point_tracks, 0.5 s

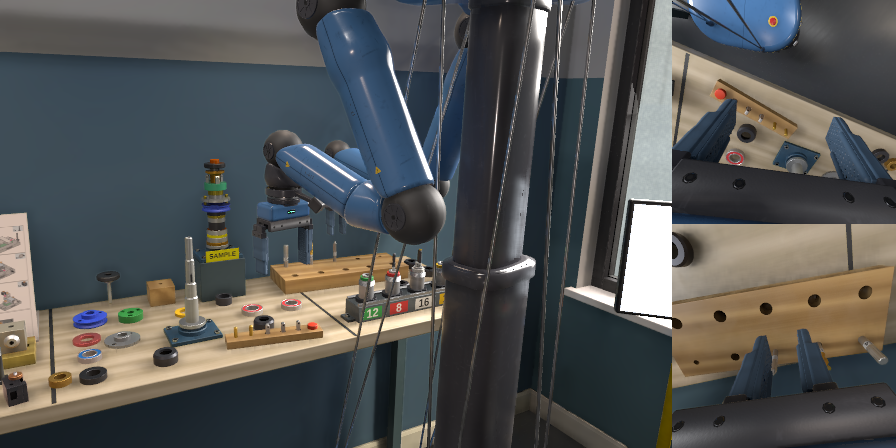R 1 17 1558, -2 97 23, -91 8 -41, 29. L -105 76 1061, -2 97 24, -75 14 -65, 94. Base. Camera 548, 2 -97 -24
0: (336.1, 188.5, 1.531)
1: (343.0, 228.1, 1.568)
2: (327.9, 229.6, 1.548)
10: (282.6, 202.2, 1.033)
11: (258.7, 266.6, 1.024)
12: (305.0, 255.9, 1.098)
base: (0.000, 0.000, 0.000)

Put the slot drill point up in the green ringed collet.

0: (311.4, 194.3, 1.582)
1: (318.5, 232.6, 1.619)
2: (303.4, 233.9, 1.600)
10: (282.6, 202.3, 1.033)
11: (258.8, 266.7, 1.024)
12: (305.0, 256.0, 1.098)
